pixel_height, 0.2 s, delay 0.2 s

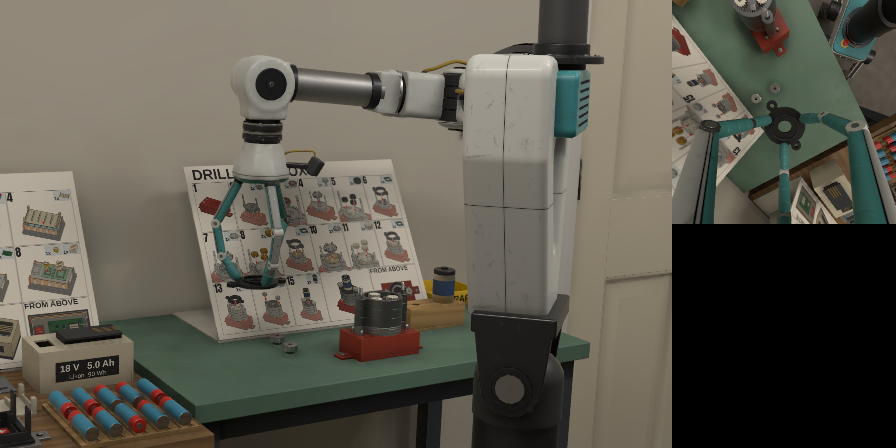R -107 371 1614, -1 100 1, -53 0 -85, 49, tips 0 -29 199, 29 17 199, -27 16 199. Base. Camera 500, 1 18 98, 100 -4 0

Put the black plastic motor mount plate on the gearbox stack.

R330259150499495499485t500519495i475485492m525485492 B500500500
